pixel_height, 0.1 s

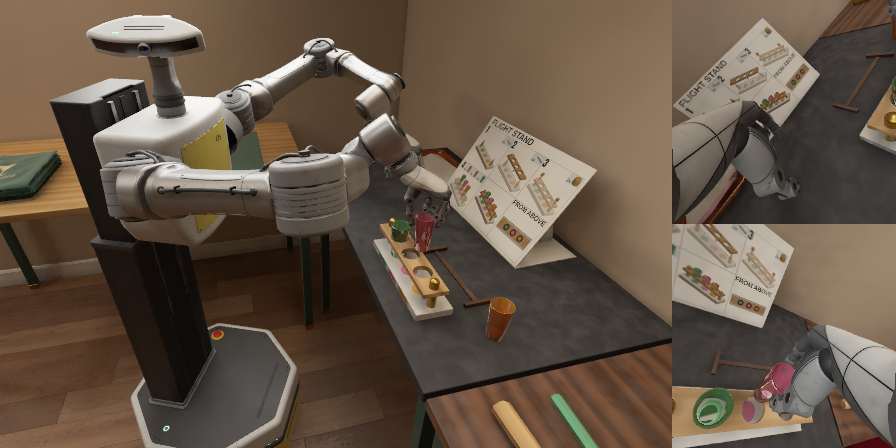R 212 501 798, 1 100 0, 98 -1 -20, 27, tips 13 18 134, 17 74 136, 7 49 67, -12 46 60. L 200 527 1084, 0 100 -1, -98 0 18, 45, tips 12 -9 134, 16 -93 135, 7 -47 80, -11 -43 71. Base. Camera 670, 0 54 84, 100 0 0

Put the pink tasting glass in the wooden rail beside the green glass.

R416222164500500502485t501515498i501486497m500500500r500500500 L403176143500500500501t500500500i500500500m500500500r500500500 B500500500
